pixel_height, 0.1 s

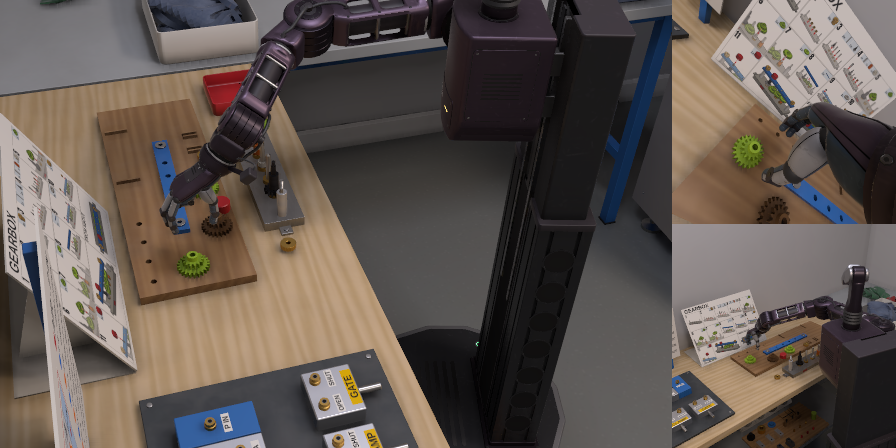R -224 1020 1196, 1 100 0, -95 1 -31, 55, tips 12 5 105, 20 73 105, 6 73 106, -8 34 55, -18 33 50. Base. Camera 1131, 2 65 76, 100 -3 0

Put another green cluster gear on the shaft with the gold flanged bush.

R190242078500500501501t500499500m500501500r500500500l500500500 B500500500
